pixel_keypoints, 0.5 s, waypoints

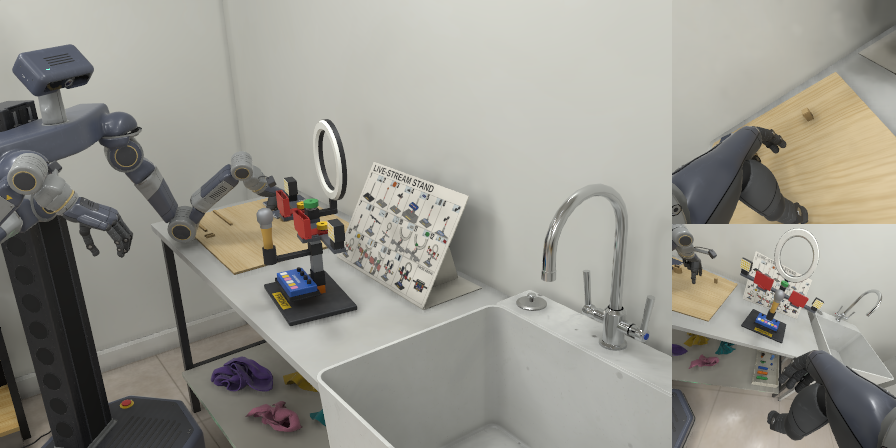R -501 54 1522, 4 86 51, 98 -13 14, 40, tips 15 19 125, 21 75 125, 4 74 125, -13 75 121, -28 77 110. L -175 -11 2203, 7 93 36, -72 29 -63, 85, tips 15 3 124, 23 -97 125, 6 -97 125, -10 -41 66, -22 -39 60. Base. Camera 828, -8 -93 -36

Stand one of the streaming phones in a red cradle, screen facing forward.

R261464500259538500287532500t500500500i500500501r500501500l500500500 L440410568440468563447454570t500500500i500500500m500500500r500500500l500500500 B500500500
